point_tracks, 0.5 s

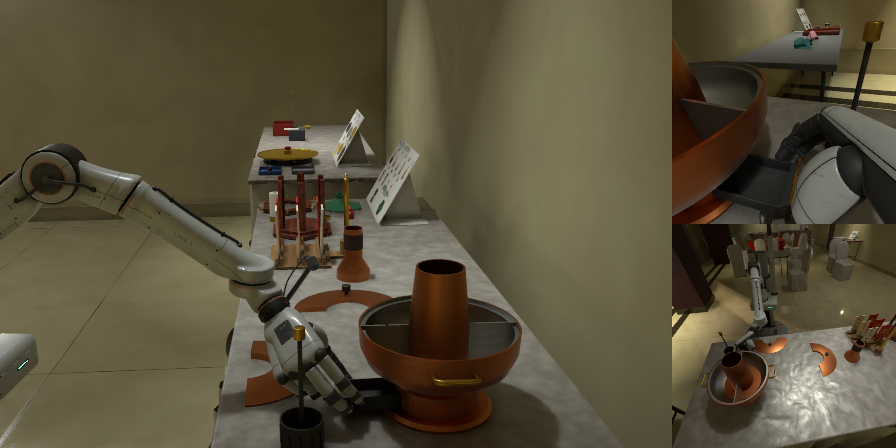R 23 314 1275, 62 73 27, 11 26 -96, 64, tips 21 22 177, 33 107 178, 9 107 178, -14 61 79, -31 59 72. Base. Camera 688, -1 -96 -27
0: (307.0, 345.2, 1.242)
1: (344.4, 377.9, 1.315)
2: (350.0, 400.0, 1.235)
3: (0.021, 0.022, 0.177)
4: (0.033, 0.107, 0.178)
5: (0.009, 0.107, 0.178)
6: (-0.014, 0.061, 0.079)
7: (-0.031, 0.059, 0.072)
base: (0.000, 0.000, 0.000)

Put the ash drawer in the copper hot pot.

0: (309.6, 342.6, 1.252)
1: (347.9, 377.9, 1.314)
2: (351.1, 396.0, 1.248)
3: (0.024, 0.054, 0.171)
4: (0.033, 0.090, 0.175)
5: (0.008, 0.092, 0.174)
6: (-0.014, 0.062, 0.079)
